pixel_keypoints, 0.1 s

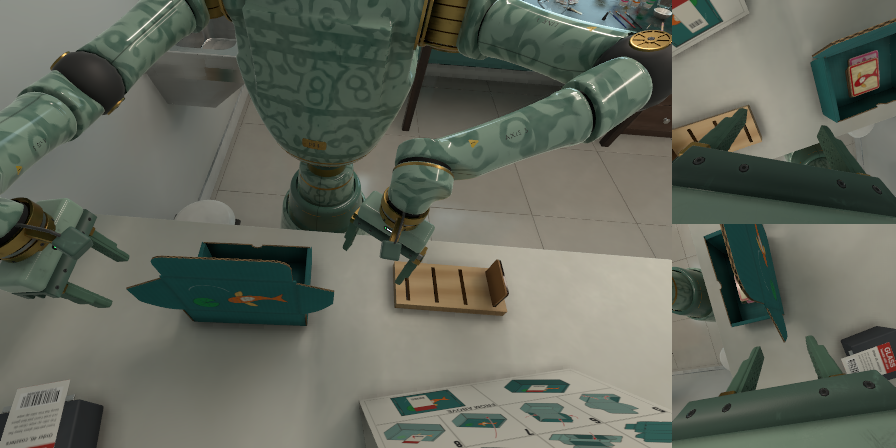R -325 77 484, 19 51 84, -3 86 -51, 60. L 68 63 596, -22 63 74, -83 -53 20, 99. Base. Camera 682, 5 -58 -82

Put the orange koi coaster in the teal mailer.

R195519501 L608486512549515518596587494 B500500500
